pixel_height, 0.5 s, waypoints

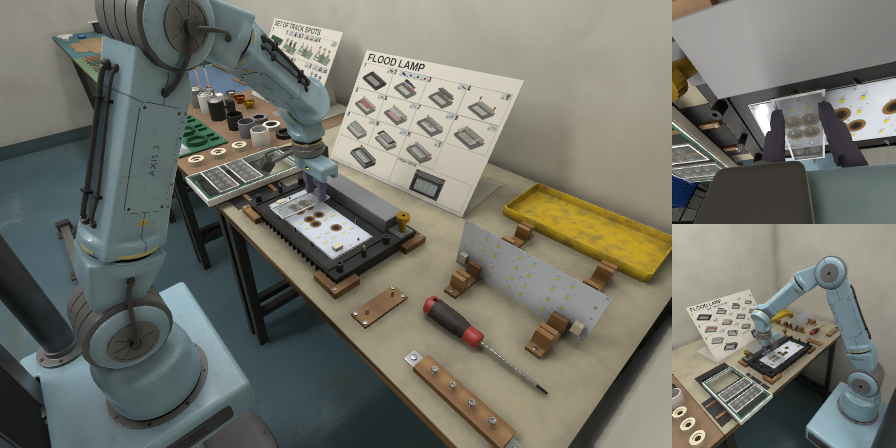R -69 441 708, 1 100 0, 62 -1 -79, 35. Base. Camera 499, -2 61 79, 100 3 0

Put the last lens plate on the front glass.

R297170082500467501465 B500500500
